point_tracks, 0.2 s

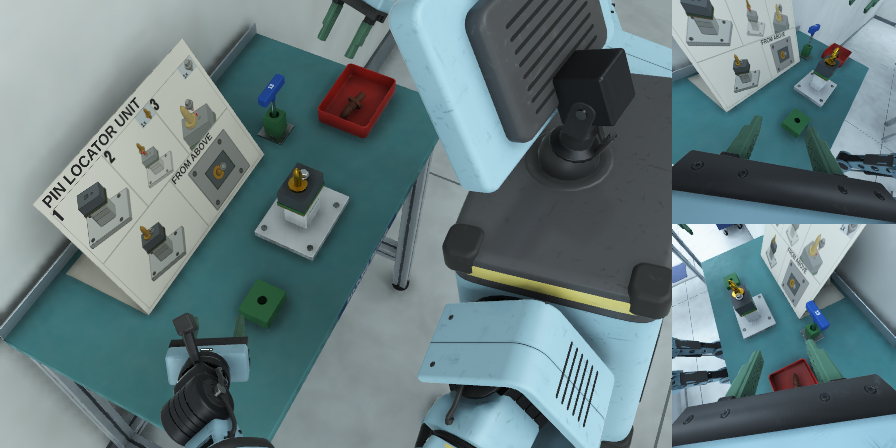R 3 -347 1335, -46 81 36, -74 -58 34, 60. L -184 157 1078, -4 -39 92, 100 -4 2, 60. Base. Camera 2023, 0 -54 -84
0: (366.5, -16.4, 1.292)
1: (352.1, 52.3, 1.321)
2: (321.2, 32.0, 1.349)
10: (205.9, 369.0, 0.968)
11: (242.1, 323.1, 1.079)
12: (190.5, 325.2, 1.078)
base: (0.000, 0.000, 0.000)

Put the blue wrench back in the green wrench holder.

0: (386.3, -21.6, 1.295)
1: (365.9, 44.8, 1.309)
2: (335.8, 24.2, 1.339)
10: (205.9, 368.8, 0.968)
11: (242.1, 322.9, 1.079)
12: (190.5, 325.1, 1.078)
